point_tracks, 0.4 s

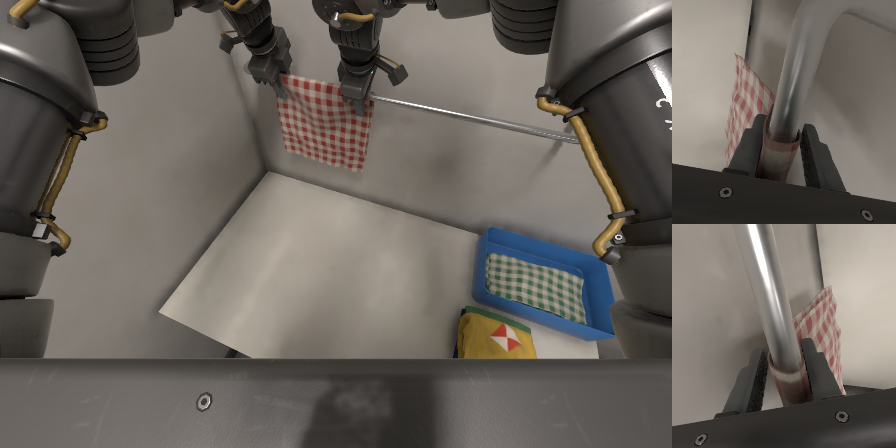R 66 -291 600, 16 17 97, -34 94 -11, 34. L -132 -356 645, 16 17 97, 33 -94 11, 33. Base. Head 0 56. Camera 759, 0 -56 -83
0: (359.1, 63.0, 0.484)
1: (365.7, 93.0, 0.603)
2: (358.6, 112.5, 0.597)
10: (264.0, 45.9, 0.528)
11: (287.9, 77.1, 0.647)
12: (280.6, 94.8, 0.642)
base: (0.000, 0.000, 0.000)
head: (0.001, 0.977)

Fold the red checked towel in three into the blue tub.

0: (359.1, 54.1, 0.465)
1: (365.9, 87.1, 0.585)
2: (358.6, 106.9, 0.579)
10: (260.5, 37.2, 0.510)
11: (285.7, 71.3, 0.630)
12: (278.2, 89.3, 0.623)
